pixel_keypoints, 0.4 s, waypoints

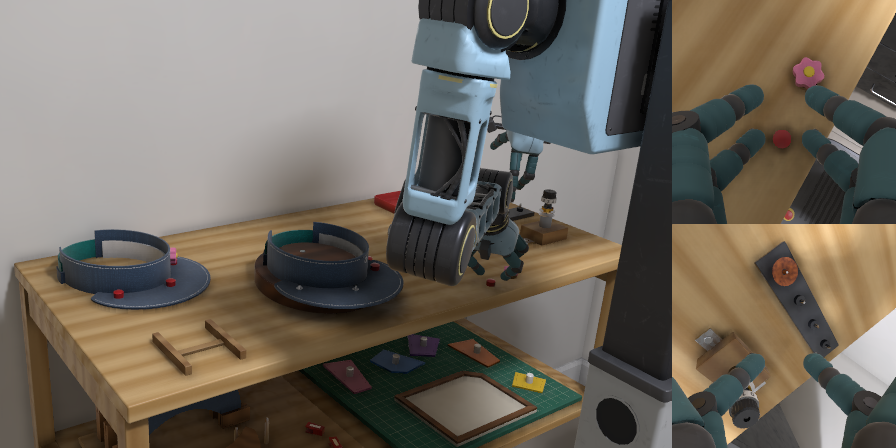R 356 -100 1612, -19 75 64, -4 -66 75, 112, tips 19 -89 118, 19 88 118, -19 23 131, -19 -23 131. L 282 69 1388, 22 55 81, 91 18 -37, 27, tips 18 22 131, 19 -21 131, -19 -22 131, -19 22 131. Base. Camera 1365, 5 -94 -34

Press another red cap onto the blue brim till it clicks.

R691354499678456499665398499i500500500m500500499r500500500 L652502500670563499641554500i500500500m500500500r500500500 B500500500
